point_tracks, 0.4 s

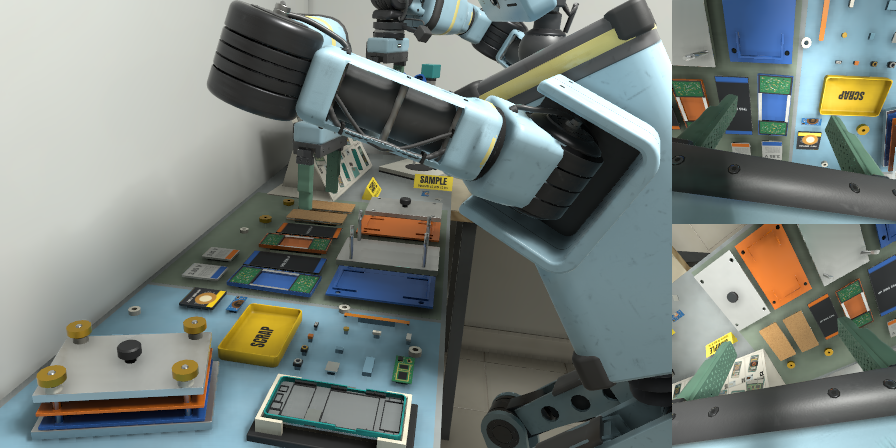R 106 -273 1194, -3 94 35, -48 29 -83, 110. L -27 -51 915, -5 94 35, -38 30 -87, 96. Base. Camera 1221, 3 -94 -35
0: (388.1, 37.3, 1.152)
1: (396.2, 93.2, 1.248)
2: (371.3, 99.2, 1.140)
10: (321.6, 119.1, 0.874)
11: (303.2, 201.5, 0.864)
12: (331.9, 183.6, 0.966)
base: (0.000, 0.000, 0.000)

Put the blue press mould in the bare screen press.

0: (388.1, 37.2, 1.152)
1: (396.2, 93.2, 1.248)
2: (371.3, 99.2, 1.140)
10: (370.9, 155.7, 0.897)
11: (355.9, 236.8, 0.887)
12: (373.4, 214.5, 0.991)
